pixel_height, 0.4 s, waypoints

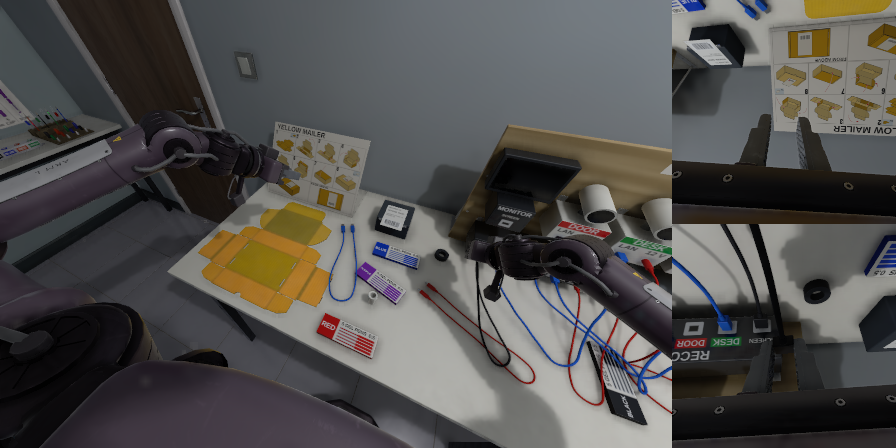R 400 520 381, 21 76 62, -95 0 32, 19. L -120 346 518, 50 62 61, -78 0 63, 25. Base. Head 24 46. Camera 659, 0 72 69, 100 0 0

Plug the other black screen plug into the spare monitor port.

R503234200499509500481 L290172313500500500500
